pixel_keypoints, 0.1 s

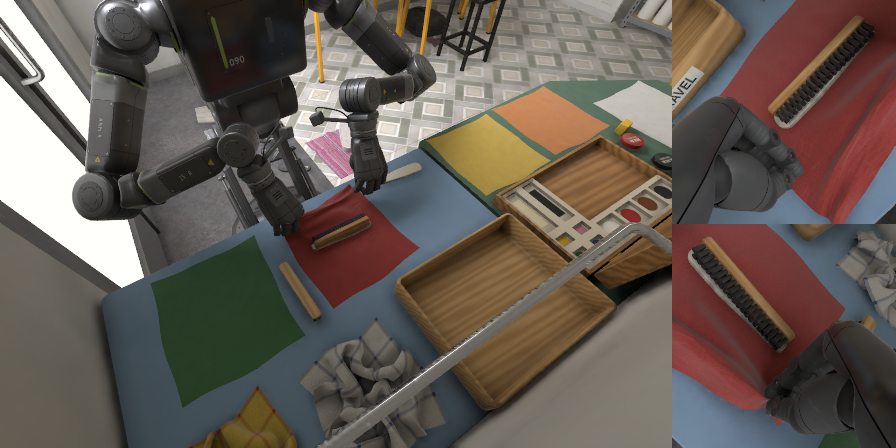R -107 -3 756, -5 47 88, 72 63 -29, 0, tips 15 39 125, 22 50 125, 5 49 126, -12 47 122, -27 48 109. L 56 -92 812, -5 47 88, -28 -85 44, 0, tips 12 -47 122, 22 -48 125, 3 -51 126, -13 -51 122, -28 -53 109. Base. Camera 663, -2 -57 -82

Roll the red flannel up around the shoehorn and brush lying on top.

R449455500450492501458502499t503526490i498487495m500492496r500500500l500500500 L525397503519438504522450500t500515502i502487503m499490501r500491501l499490501 B500500500
